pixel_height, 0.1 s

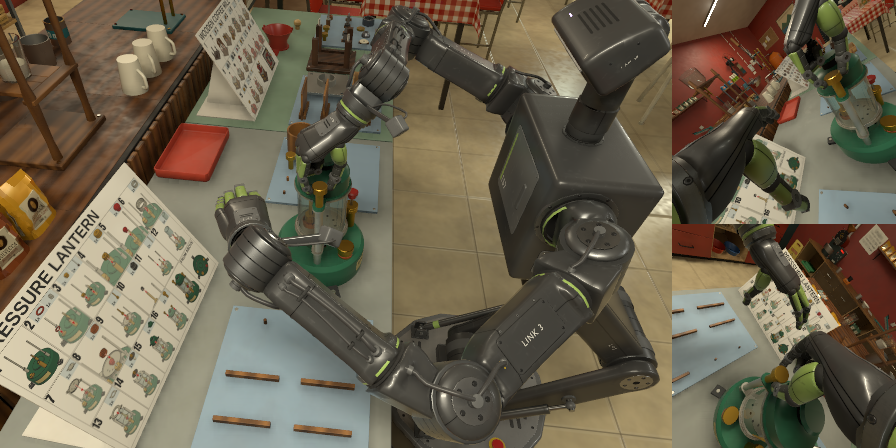R -3 535 629, -2 100 1, -94 -2 -35, 14, tips 15 26 124, 16 65 125, 6 45 69, -10 42 62, -22 41 56. L -107 564 526, -10 93 36, 28 37 -88, 96, tips 15 24 116, 21 -118 117, 4 -118 118, -12 -119 114, -28 -114 95. Base. Camera 808, 4 71 71, 100 -5 0

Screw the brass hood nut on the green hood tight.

R318185273500500500505t501497500i499504500m500500499r500500500l501500499 L254236244500500500500t500500500i500500499m500500500r500500500l500499499 B500500500
